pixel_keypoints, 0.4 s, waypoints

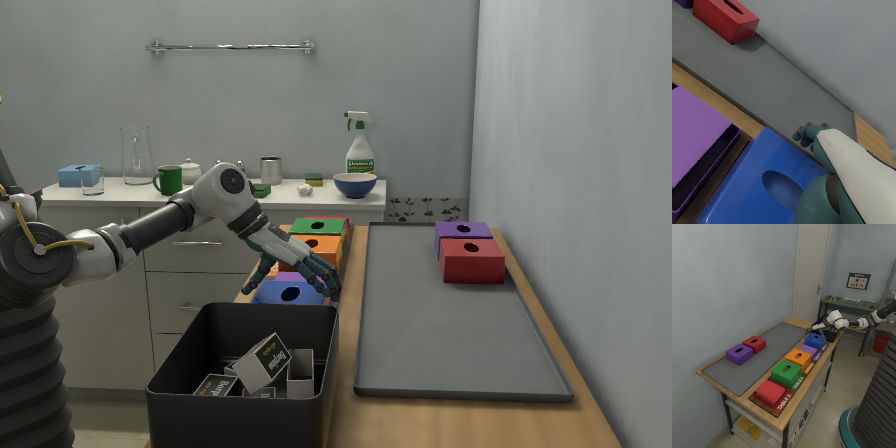R -78 124 1095, 2 95 31, 100 0 -8, 96, tips 17 -32 111, 21 125 112, 4 125 113, -13 125 110, -28 115 95. Base. Camera 486, -1 -96 -28

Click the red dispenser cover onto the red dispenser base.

R454496497424592497490595497t499501501i500499501m499499500r500500500l499505495 B501500500
